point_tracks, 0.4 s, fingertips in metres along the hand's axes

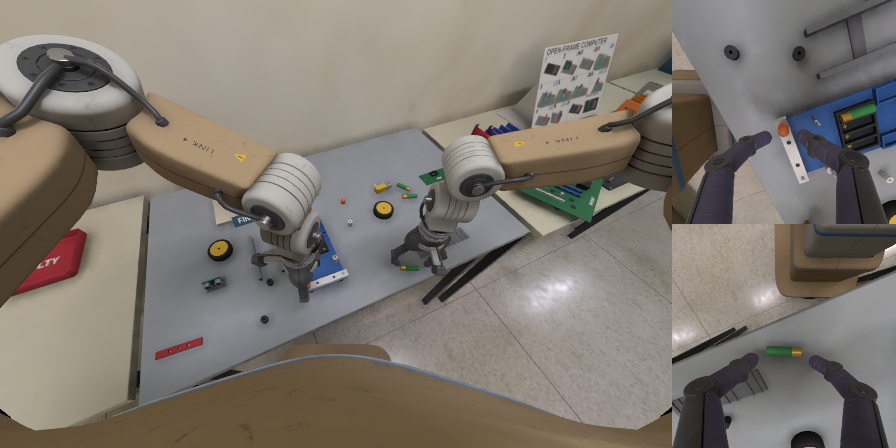R 196 99 582, 0 58 82, -100 -3 2, 58, tips 0 -38 146, 0 37 146. L -69 132 526, -2 54 84, -7 -84 54, 28, tips 0 23 146, 0 -22 146. Base. Head 0 54. Camera 1373, 0 -58 -81
0: (427.4, 236.9, 0.484)
1: (427.3, 262.1, 0.582)
2: (396.5, 261.3, 0.583)
3 thumb: (0.000, -0.038, 0.146)
4 index: (0.000, 0.037, 0.146)
10: (299.4, 259.3, 0.425)
11: (305.1, 270.6, 0.539)
12: (305.0, 290.8, 0.513)
13 thumb: (0.000, 0.023, 0.146)
14 index: (0.000, -0.022, 0.146)
base: (0.000, 0.000, 0.000)
head: (-0.001, 0.948)

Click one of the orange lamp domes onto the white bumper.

0: (427.4, 236.9, 0.484)
1: (427.4, 262.1, 0.582)
2: (396.4, 261.2, 0.583)
3 thumb: (0.000, -0.037, 0.146)
10: (298.7, 257.0, 0.418)
11: (304.5, 268.9, 0.532)
12: (304.5, 289.5, 0.506)
head: (0.001, 0.948)
